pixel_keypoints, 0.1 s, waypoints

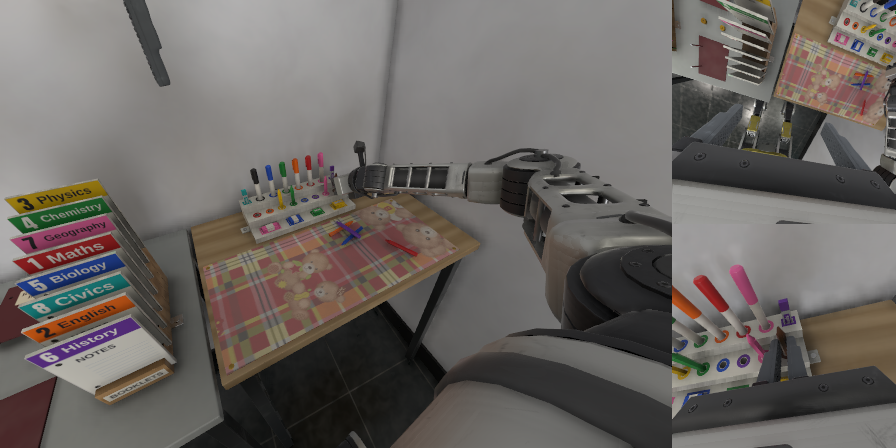R 6 -125 755, -43 -10 90, 87 -32 38, 10. L -219 -124 210, 0 77 64, 81 -37 45, 110. Base. Head -36 40. Camera 460, 0 -77 -64

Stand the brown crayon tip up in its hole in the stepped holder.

R521434500495440496507435503 L116064502 B499500500 E500499
